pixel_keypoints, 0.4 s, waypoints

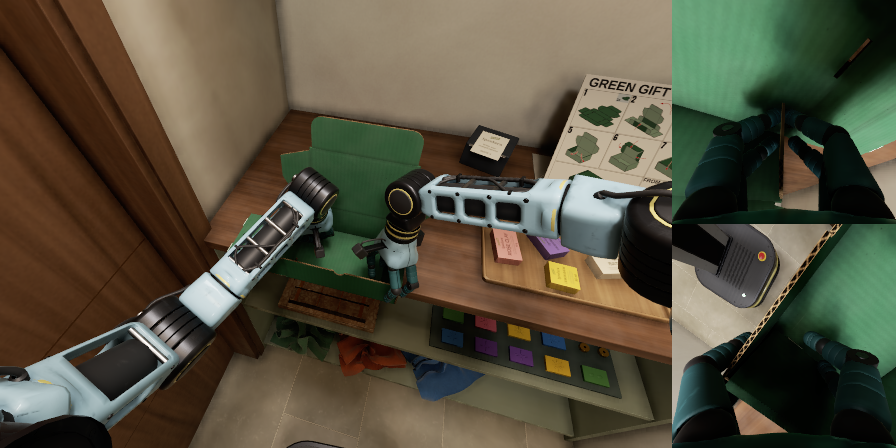R 105 117 650, -8 75 66, -39 -63 67, 49, tips 18 -37 131, 19 28 130, -19 47 131, -19 -36 131. L -58 18 746, -9 33 94, -98 15 -14, 0, tips 17 5 130, 19 -7 129, -19 -14 131, -19 13 132. Base. Head 10 50. Camera 1427, 0 -64 -77

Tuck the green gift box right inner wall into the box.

R560523508551590534546578483t500527494i500464486m500458492r500538488 L477491519471518516479516516t501486494i500522488m500500500r500501500 B500500499
